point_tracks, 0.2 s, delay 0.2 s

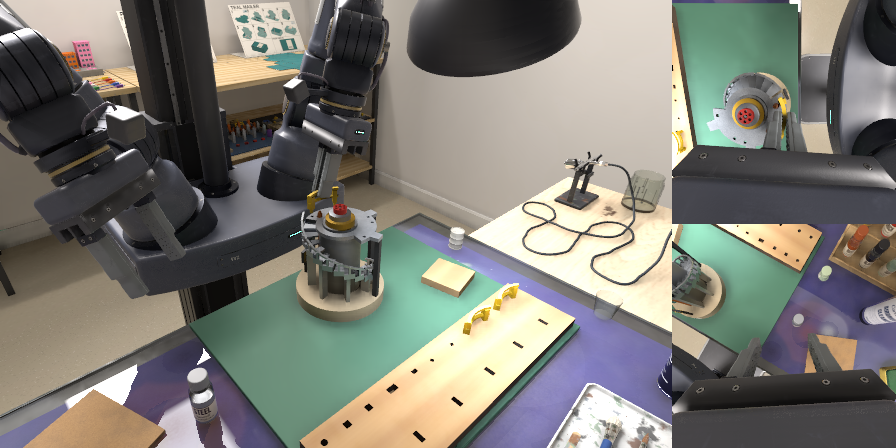R -203 48 487, 41 83 37, -26 49 -83, 61. L -22 -58 694, -22 90 37, -57 -43 70, 6. Base. Camera 488, 0 -86 -51
0: (87.2, 171.9, 0.443)
1: (174.3, 246.3, 0.521)
2: (130.4, 288.4, 0.454)
10: (338.1, 111.8, 0.649)
11: (316.9, 183.9, 0.703)
12: (325.7, 189.9, 0.685)
base: (0.000, 0.000, 0.000)

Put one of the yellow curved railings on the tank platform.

0: (87.2, 172.0, 0.443)
1: (174.3, 246.3, 0.521)
2: (130.4, 288.4, 0.454)
10: (339.1, 115.0, 0.651)
11: (317.7, 186.5, 0.705)
12: (326.8, 192.8, 0.686)
